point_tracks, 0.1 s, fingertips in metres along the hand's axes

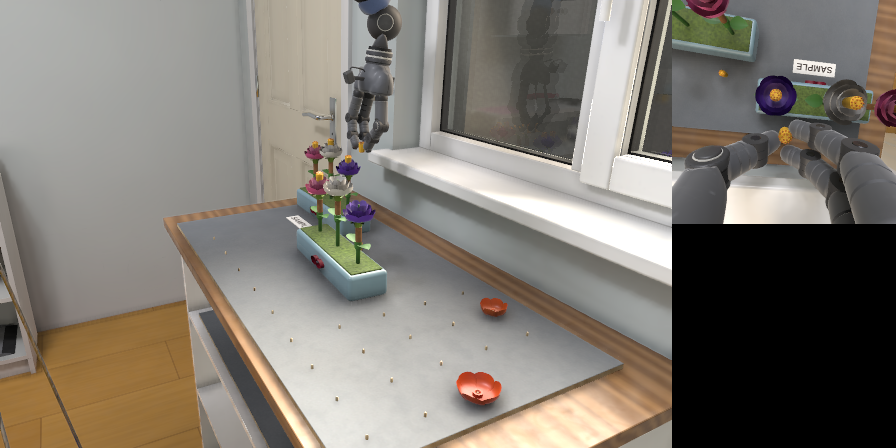R 69 -195 1245, -14 94 31, -49 -34 80, 3, tips 0 -15 176, 15 15 179, -15 7 177. Base. Camera 469, 0 -94 -35
0: (372.6, 88.5, 1.207)
1: (366.8, 141.5, 1.236)
2: (361.5, 139.3, 1.255)
3 thumb: (0.000, -0.015, 0.176)
4 index: (0.015, 0.015, 0.179)
5 middle: (-0.015, 0.007, 0.177)
base: (0.000, 0.000, 0.000)

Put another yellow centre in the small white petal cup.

0: (371.6, 66.1, 1.170)
1: (365.4, 121.1, 1.198)
2: (359.9, 119.5, 1.213)
3 thumb: (0.000, -0.011, 0.175)
4 index: (0.015, 0.008, 0.176)
